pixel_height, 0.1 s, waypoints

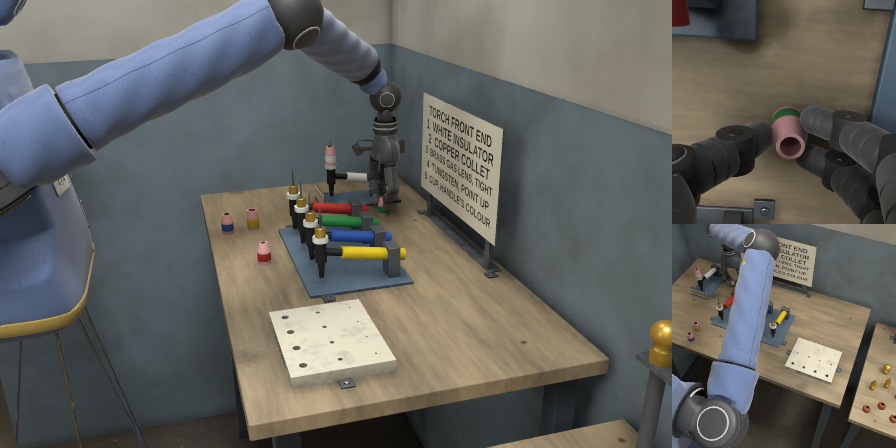R 111 570 1573, 0 100 0, -26 0 97, 17, tips 0 -19 176, 15 21 178, -15 20 178. Base. Camera 611, -1 37 93, 100 2 0

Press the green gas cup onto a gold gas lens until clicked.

R384199041500500500485t500510497i500491497m500493497 B500500500
